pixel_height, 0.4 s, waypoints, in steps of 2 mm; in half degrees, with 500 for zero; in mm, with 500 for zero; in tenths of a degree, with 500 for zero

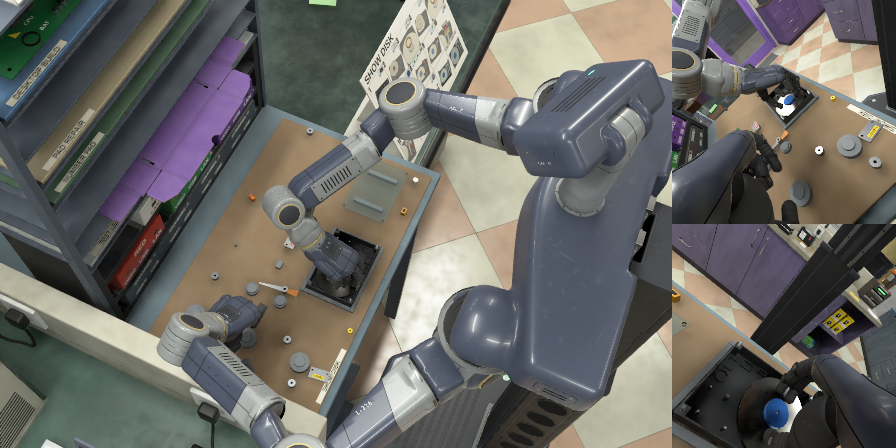R 44 1441 678, 0 100 0, 91 0 -42, 39, tips 16 20 125, 24 77 126, 6 72 125, -10 40 66, -21 40 58. L -135 1375 513, 0 100 0, -58 0 -82, 21, tips 17 -21 107, 17 -72 108, 6 -44 74, -10 -41 66, -22 -39 59. Base. Camera 2359, 2 88 48, 100 -3 0

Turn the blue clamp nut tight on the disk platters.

R338272458501464500485t499507500i500491500m500492500r500500500l500500501 L244335492500500500501t500499500i500500500m500500500r500500500l500500500 B500500501
